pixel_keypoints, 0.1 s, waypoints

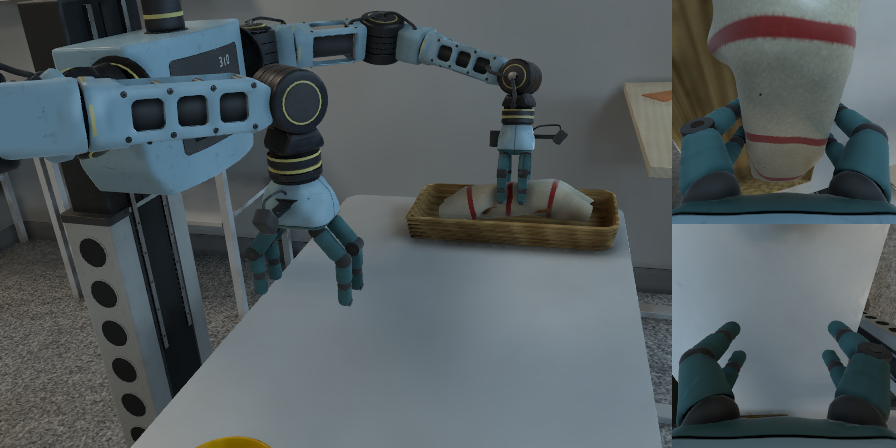R -33 69 738, 8 91 40, -93 -8 37, 91, tips 19 -53 131, 19 54 131, -19 54 131, -19 -54 131. L 342 -56 1192, -2 99 15, -34 13 -93, 74, tips 18 47 131, 19 -43 131, -19 -47 131, -19 46 131. Base. Camera 530, -9 -91 -40

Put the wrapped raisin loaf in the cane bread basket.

R460443501516592499429577501t500500500i500501500m500500500r500500500 L677373512673468518676462505t500491500i500511500m500516499r500490501 B500500500
